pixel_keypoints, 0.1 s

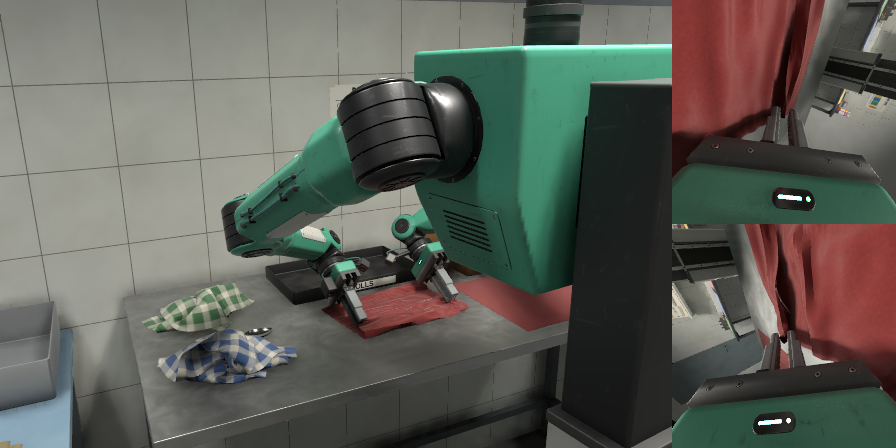R 276 169 1368, 42 73 -54, -26 66 70, 12. L 52 209 1252, 41 74 -53, 26 -65 -71, 13. Base. Camera 567, -3 -96 -27

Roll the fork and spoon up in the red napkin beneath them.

R584538507610591510605601511 L497566507520626511515637512
